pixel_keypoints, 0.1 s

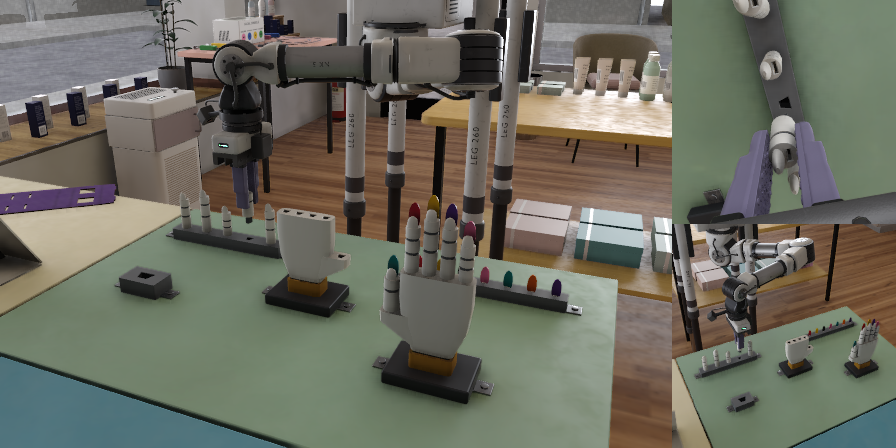R -149 -43 1060, 1 92 38, 41 -35 84, 18. Base. Camera 459, -1 -92 -38

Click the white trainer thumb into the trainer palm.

R411314465413426473419421460 B500500500
